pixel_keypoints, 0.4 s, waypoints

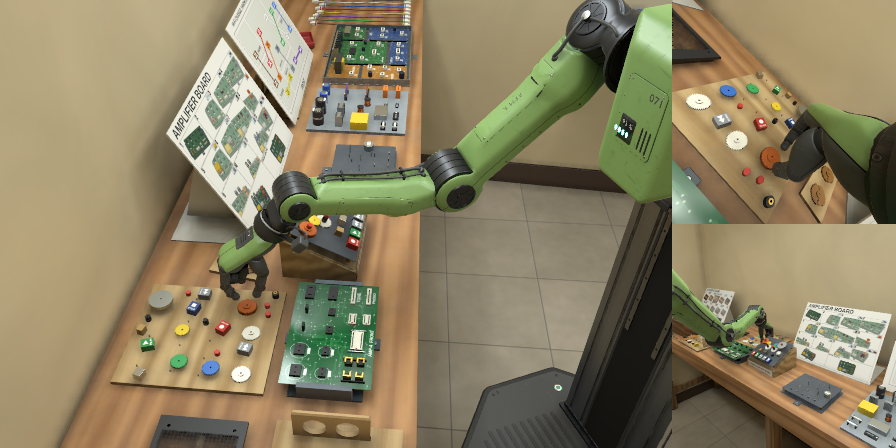R -165 126 1183, 3 77 64, -99 12 -11, 11, tips 15 28 124, 15 65 125, 6 44 74, -10 40 66. Base. Camera 894, -2 -77 -64

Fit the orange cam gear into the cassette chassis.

R401540502417611502403614502t500499499i500500500m500500500r500500500 B500500500
